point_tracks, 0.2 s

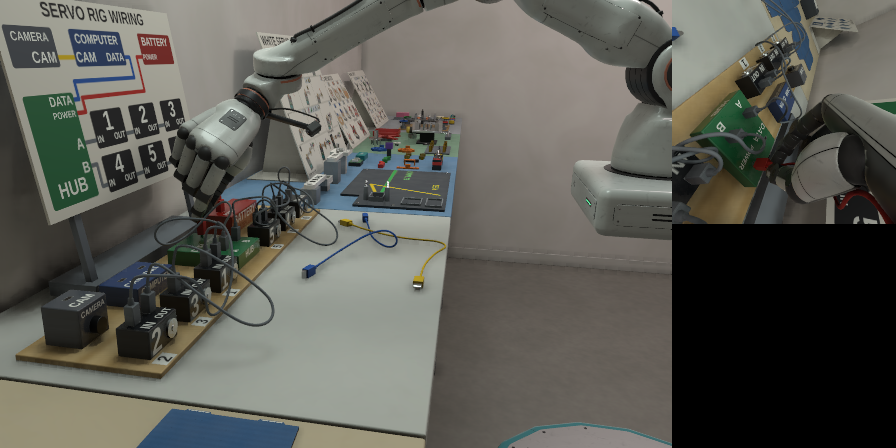R -241 -28 1020, -48 82 31, -21 23 -95, 0, tips 30 61 175, 31 81 176, 8 53 98, -14 52 85, -30 52 79. Base. Camera 344, 1 -96 -28
0: (226.1, 148.1, 0.983)
1: (199.2, 206.0, 1.030)
2: (194.2, 208.4, 1.011)
3: (0.030, 0.061, 0.175)
4: (0.031, 0.081, 0.176)
5: (0.008, 0.053, 0.098)
6: (-0.014, 0.052, 0.085)
7: (-0.030, 0.052, 0.079)
base: (0.000, 0.000, 0.000)

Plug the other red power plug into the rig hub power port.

0: (225.4, 149.4, 0.978)
1: (198.4, 207.5, 1.025)
2: (193.3, 209.9, 1.006)
3: (0.033, 0.085, 0.164)
4: (0.029, 0.068, 0.172)
6: (-0.014, 0.051, 0.086)
7: (-0.029, 0.052, 0.079)
